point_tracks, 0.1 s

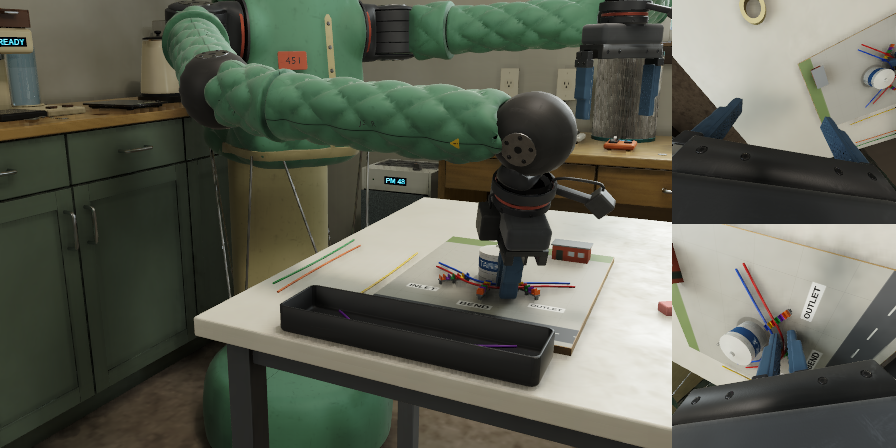R 212 74 817, 2 81 58, -2 58 -81, 11. L 415 -170 977, 1 97 26, -93 10 -35, 110. Camera 1048, -1 -97 -25
0: (519.8, 202.0, 0.747)
1: (503.6, 274.2, 0.829)
2: (508.4, 290.8, 0.804)
10: (622.5, 23.7, 0.946)
11: (579.5, 110.1, 0.954)
12: (647.8, 106.4, 1.000)

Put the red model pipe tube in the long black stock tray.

0: (520.2, 202.7, 0.747)
1: (504.2, 275.5, 0.828)
2: (508.5, 290.5, 0.805)
10: (622.5, 23.9, 0.946)
11: (579.5, 110.3, 0.954)
12: (647.8, 106.5, 1.000)
